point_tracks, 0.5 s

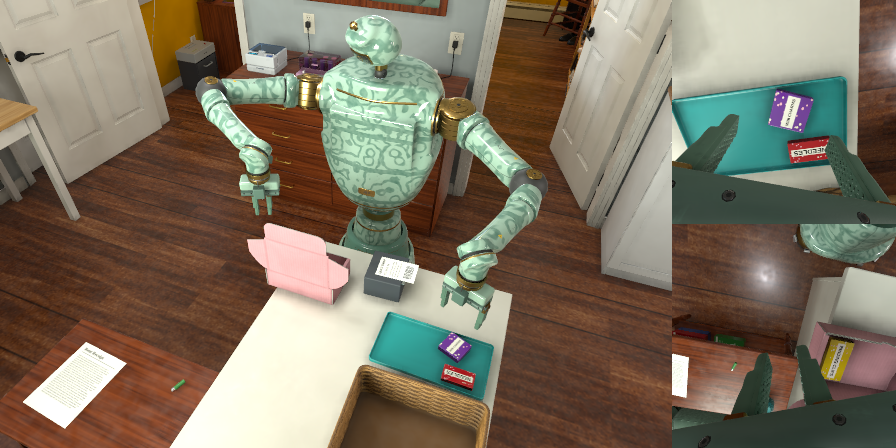R -222 -42 1436, 0 75 66, 100 -3 2, 27. L 317 225 1187, 1 74 67, 71 46 -52, 90. Base. Camera 1088, -1 -75 -66
0: (258.2, 177.3, 1.356)
1: (255.0, 209.3, 1.435)
2: (270.3, 209.0, 1.436)
10: (468.9, 280.4, 1.106)
11: (479.1, 324.2, 1.158)
12: (442.1, 299.8, 1.215)
base: (0.000, 0.000, 0.000)

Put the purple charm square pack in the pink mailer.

0: (258.1, 177.2, 1.356)
1: (254.9, 209.3, 1.435)
2: (270.2, 208.9, 1.436)
10: (471.5, 294.1, 1.130)
11: (481.4, 337.0, 1.180)
12: (445.2, 312.3, 1.239)
